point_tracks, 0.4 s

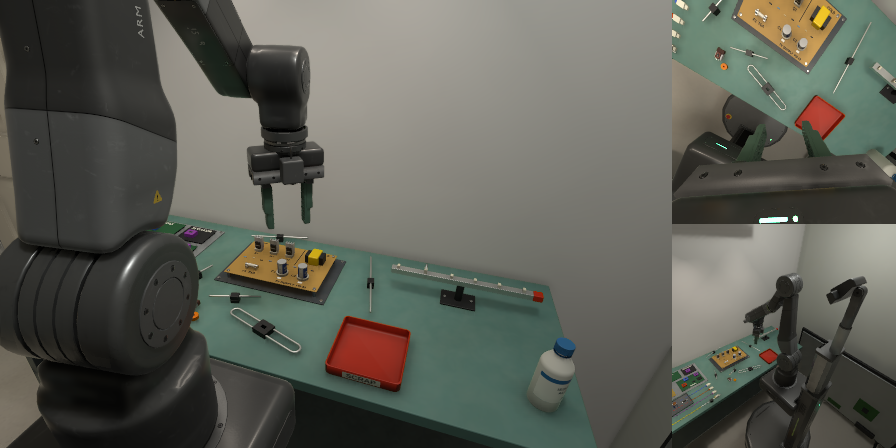R -80 -11 630, -2 88 47, 93 -15 33, 50. Base. Camera 549, 3 -88 -47
0: (284.3, 146.6, 0.574)
1: (266.2, 219.8, 0.619)
2: (307.3, 213.7, 0.642)
base: (0.000, 0.000, 0.000)

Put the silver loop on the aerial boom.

0: (263.2, 197.9, 0.618)
1: (249.2, 265.1, 0.657)
2: (284.8, 253.0, 0.694)
